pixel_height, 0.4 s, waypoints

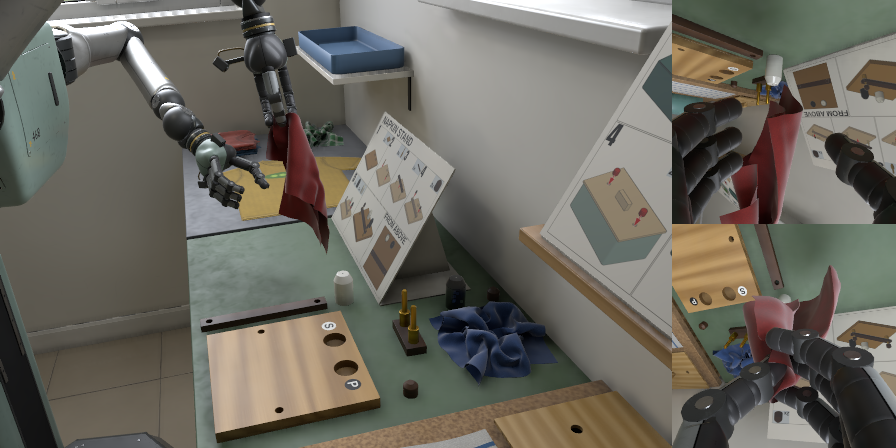R -119 301 1103, 17 96 -20, -5 21 98, 0, tips 0 -7 145, 23 -3 144, 0 10 149, -23 -3 144. L -214 485 1213, 68 50 -54, 62 1 78, 61, tips 0 40 145, 23 -38 147, 0 -39 147, -23 -39 147. Base. Camera 662, -2 43 90, 100 6 0

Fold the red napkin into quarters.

R280116361t500512494i500500500m500487495r500500500 L248188177500500500501t500500500i500499500m500500500r500500500 B500500500
